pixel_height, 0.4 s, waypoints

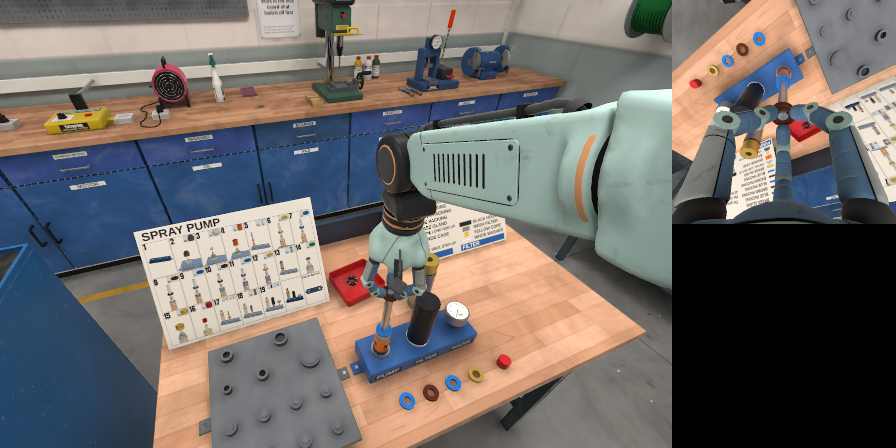R 97 423 347, 0 100 2, -76 -1 65, 17, tips 0 -16 145, 14 8 145, -15 8 145. Base. Camera 670, 0 62 78, 100 0 0

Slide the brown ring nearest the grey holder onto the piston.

R387302205499500500485t500507497i489494495m511495495 B500500500
